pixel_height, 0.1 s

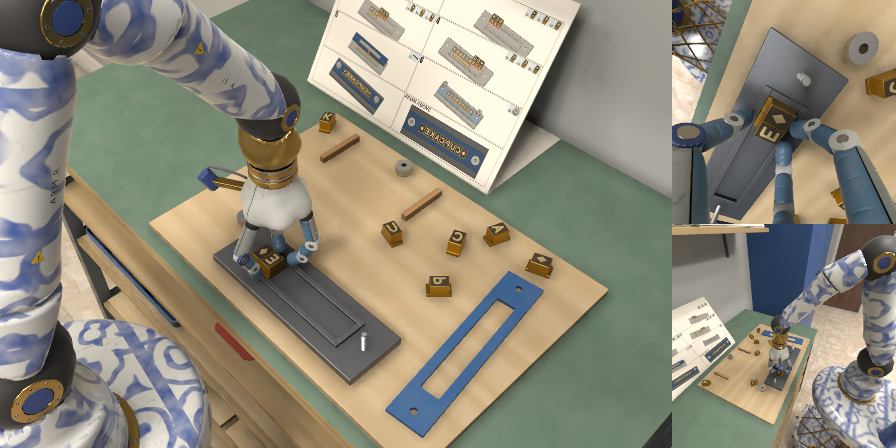R -92 730 648, -2 100 3, 73 -1 68, 34, tips 0 -43 147, 14 8 147, -14 8 147. Base. Camera 778, -2 72 69, 100 2 0

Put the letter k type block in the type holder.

R278239074500501500501t500500500i500501501m500501500 B500500500
